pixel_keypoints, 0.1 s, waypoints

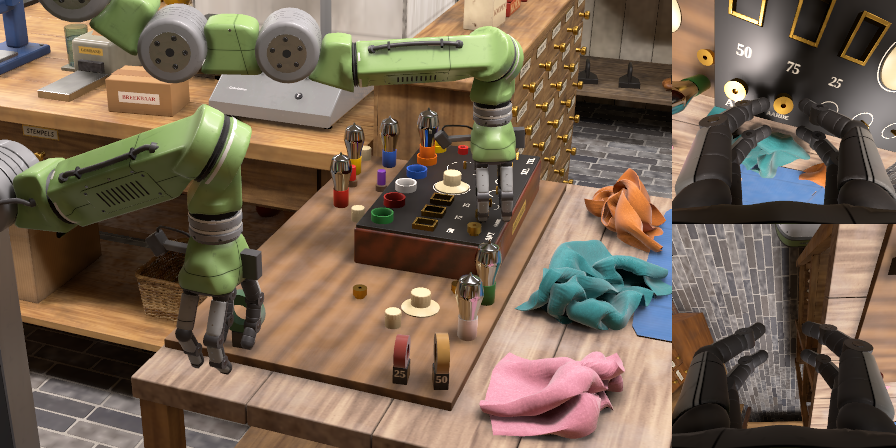R -134 145 1257, 0 90 43, 38 -40 84, 40, tips 18 -28 146, 18 28 146, -18 28 146, -18 -28 146. L 253 -26 1719, 7 90 43, 7 -43 90, 31, tips 18 23 146, 18 -24 146, -18 -23 147, -18 23 146. Base. Camera 821, 0 -90 -43

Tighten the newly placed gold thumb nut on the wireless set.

R381547500374702498399662501t500500500i500500500m500500500r500500500 L653368503639462504664478508t500501500i500499500m500500500r500500500 B500500500
